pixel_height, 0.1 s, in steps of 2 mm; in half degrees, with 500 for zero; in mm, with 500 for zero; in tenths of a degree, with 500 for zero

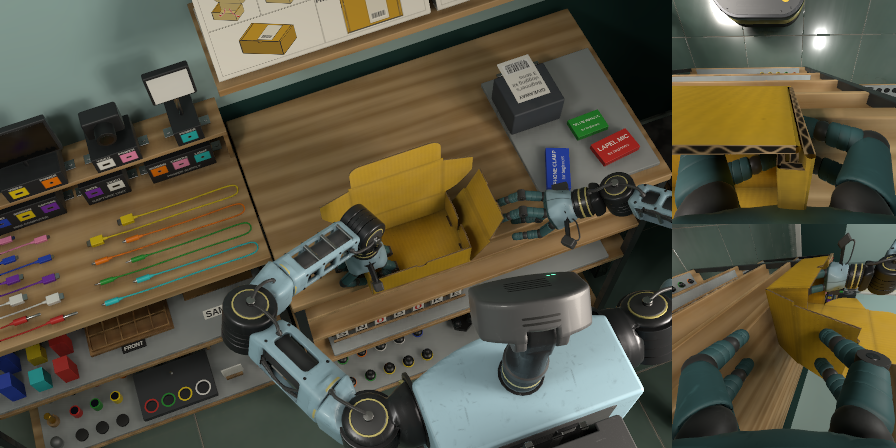R 234 1610 849, -91 42 2, -42 -91 0, 72, tips 18 -44 131, 19 45 131, -19 44 131, -19 -44 131. L -63 1691 770, 0 100 0, -95 0 -31, 6, tips 19 13 108, 19 -9 106, -19 -9 106, -19 13 108. Base. Camera 2504, -7 88 47, 100 8 0

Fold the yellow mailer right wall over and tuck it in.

R501215451499470495502t500500500i500501500m500500500r500500500 L367277402499500500494t500498499i500502499m500502499r500495497 B500500500
